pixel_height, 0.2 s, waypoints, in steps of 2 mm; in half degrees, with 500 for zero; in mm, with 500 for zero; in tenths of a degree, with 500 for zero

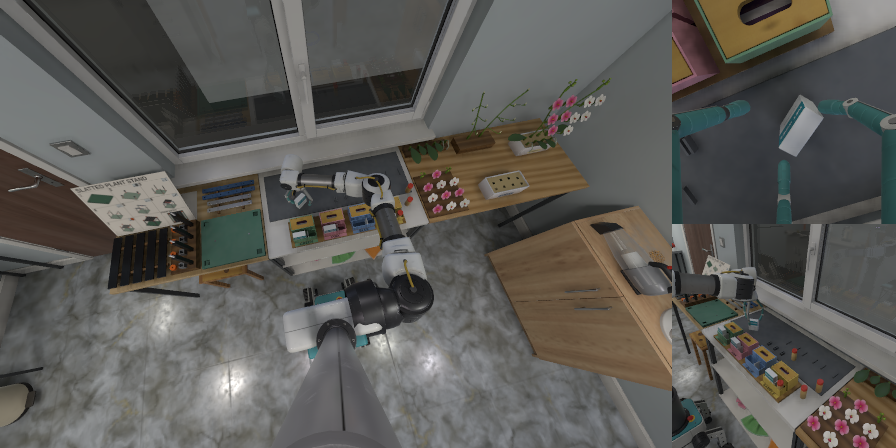R -181 1071 556, 1 100 -1, -78 1 63, 87, tips 0 -50 199, 43 25 200, -43 25 200. Base. Camera 1929, 0 93 36, 100 0 0

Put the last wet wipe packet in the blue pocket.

R302199420500500500499t500500500i500500500m500500500 B500500500
